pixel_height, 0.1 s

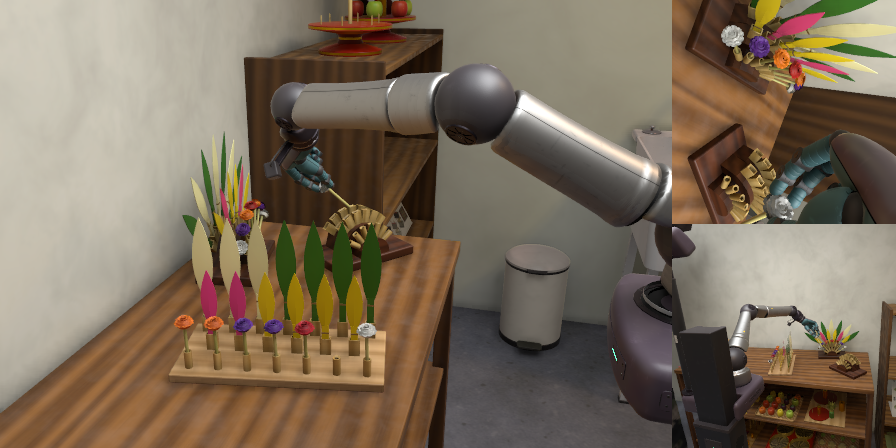R -26 378 1218, 61 70 38, -68 21 71, 15, tips 12 37 125, 23 68 126, 3 67 125, -10 40 66, -21 39 60. Base. Camera 619, 0 35 94, 100 1 0

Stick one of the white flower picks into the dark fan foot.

R314206181504490485485t502518494i499491498m500491497l500500500 B500500500
